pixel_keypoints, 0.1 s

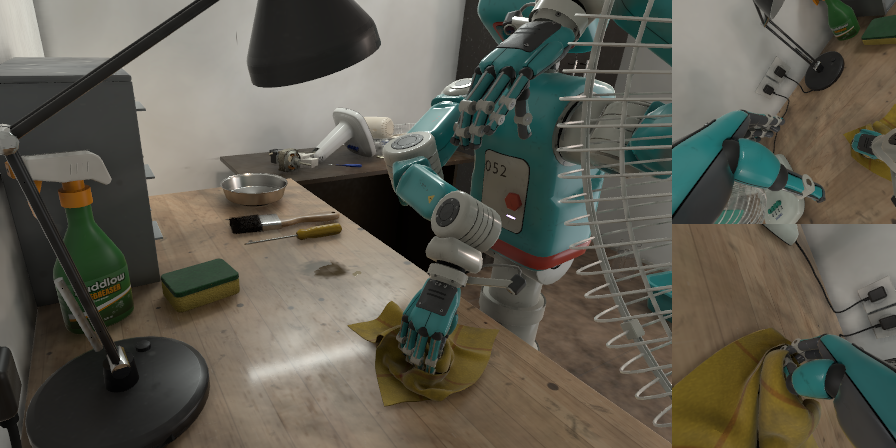R 109 156 505, -3 92 39, -56 30 -77, 0, tips 14 45 71, 15 48 83, 3 39 79, -8 39 81, -18 40 72. L 137 -78 387, -3 92 39, 88 -16 45, 63, tips 10 8 81, 14 -69 82, 3 -70 83, -8 -70 80, -19 -69 68. Camera 353, 3 -92 -39

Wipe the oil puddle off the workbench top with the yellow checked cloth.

R608562503t503516483i497465482m500497499r500500500l500501500 L682137500
